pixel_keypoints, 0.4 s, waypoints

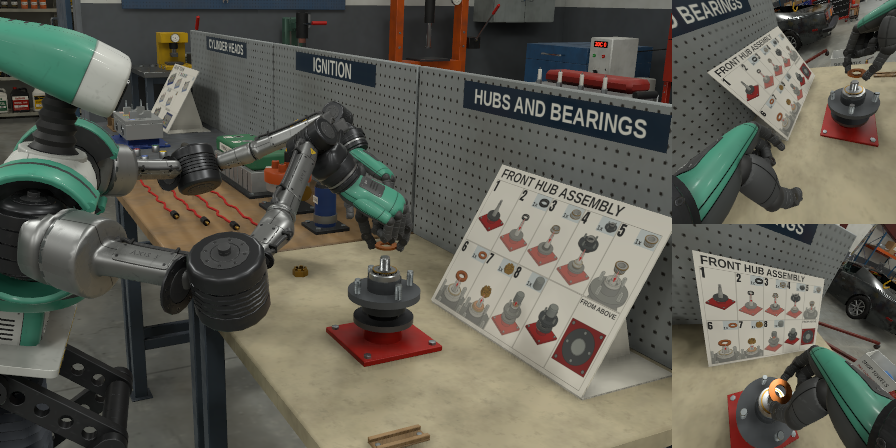R 84 32 1271, 9 82 56, 96 7 -26, 19, tips 15 23 124, 15 69 125, 7 45 62, -10 43 56, -22 42 51. L 65 -18 1522, -15 99 -2, -92 -13 38, 40, tips 15 -9 125, 15 -84 125, 6 -44 75, -10 -40 66, -22 -39 60. Base. Camera 572, 1 -96 -28

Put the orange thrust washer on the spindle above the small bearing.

R545444505543533503556534506t501514497i501486497m500499500r500500500l500500500 L540397500516482500546488499t500500500i500500500m500500500r500500500l500500500 B500500500
